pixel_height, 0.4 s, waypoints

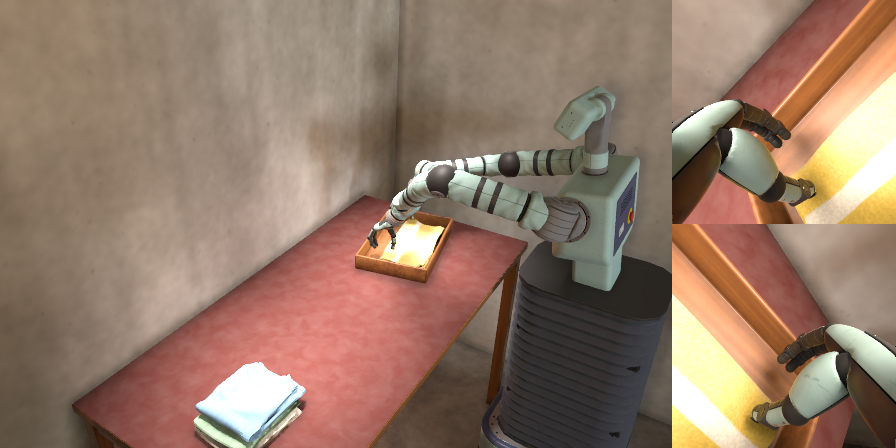R 228 1084 1943, 10 99 -4, -93 10 35, 50, tips 13 8 105, 18 70 105, 3 70 105. L 142 1084 1743, 9 99 -4, 90 -10 -43, 49, tips 12 -9 104, 18 -70 105, 3 -70 105. Base. Camera 1151, -1 50 87, 100 2 0

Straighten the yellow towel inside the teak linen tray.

R404206108500500500499t500501500i500500500m500500500 L385234109500500500500t500500499i500500500m500500500
